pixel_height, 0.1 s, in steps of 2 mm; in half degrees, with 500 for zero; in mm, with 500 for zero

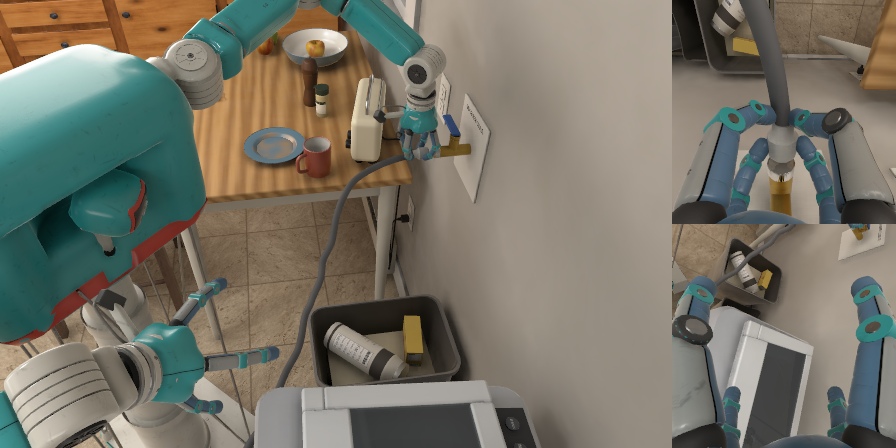R -147 546 361, 38 65 66, 92 -23 -30, 126, tips 0 -73 123, 72 0 123, 0 72 123, -72 0 123. L 173 733 999, 1 100 4, -81 -2 58, 26, tips 0 14 123, 17 0 123, 0 -26 122, -22 0 122. Camera 1740, -1 69 72, 100 1 0

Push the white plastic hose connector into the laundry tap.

R216345597500500500500 L417150504500500501485t500469474i458500460m500543468r541500467
